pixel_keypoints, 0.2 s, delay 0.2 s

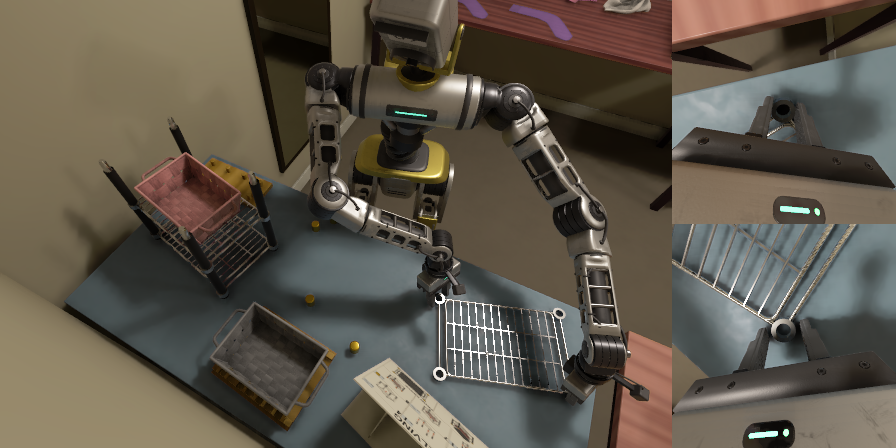R 282 201 1031, 17 72 67, -80 50 -32, 44. L 568 402 884, 18 72 67, -80 50 -32, 30. Base. Camera 986, -2 -57 -82

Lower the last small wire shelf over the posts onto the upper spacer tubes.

R601566500606600497595613504 L752717500733760500744744497 B500500500
